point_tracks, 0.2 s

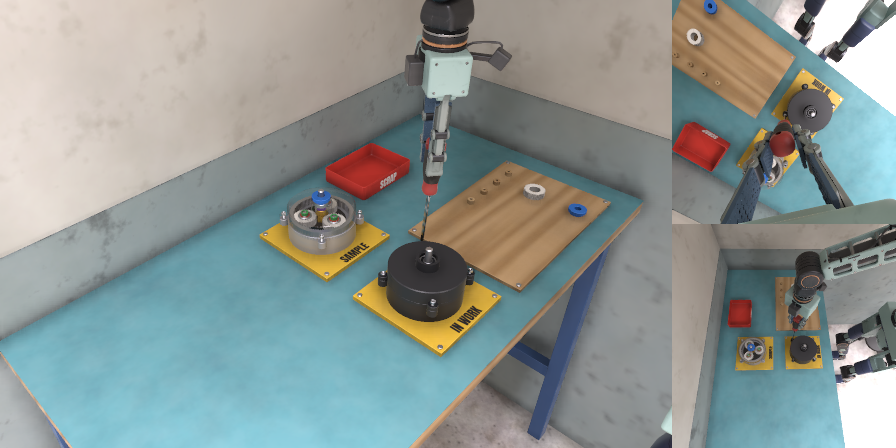R 153 -108 942, 0 79 61, 10 60 -79, 32. Base. Camera 1583, -1 -80 -60
0: (438.5, 84.8, 0.869)
1: (427.2, 147.1, 0.962)
2: (434.7, 163.6, 0.921)
base: (0.000, 0.000, 0.000)

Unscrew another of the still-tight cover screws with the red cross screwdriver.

0: (438.5, 85.4, 0.869)
1: (429.4, 152.5, 0.950)
2: (432.2, 159.0, 0.934)
